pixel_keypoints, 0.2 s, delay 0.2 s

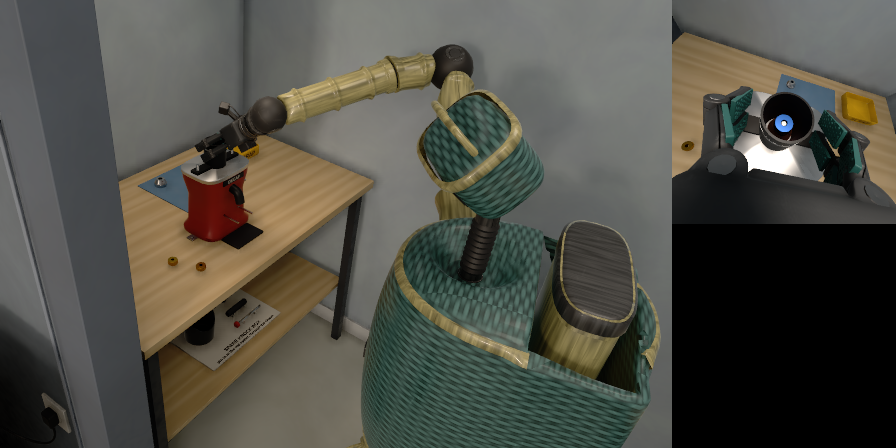R -321 -208 1525, -70 23 68, 55 -43 71, 85. Base. Camera 991, 10 -81 -57

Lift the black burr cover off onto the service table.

R404362505369391514386378495 B500500500
